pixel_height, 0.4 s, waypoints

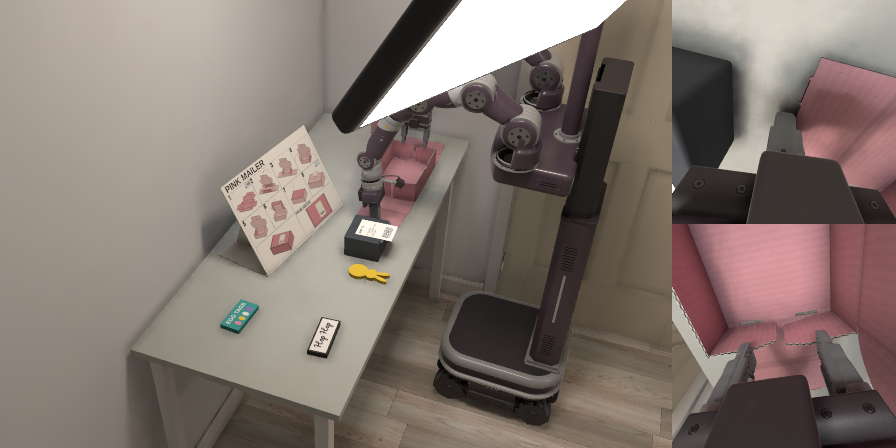R 285 1377 2285, -2 100 1, -93 -2 37, 68. L 134 1444 1902, 12 98 -16, 30 11 95, 0. Base. Camera 1461, 0 61 79, 100 0 0

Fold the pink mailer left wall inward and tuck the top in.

R413142075499499498501 L375217027516514486500 B500500500
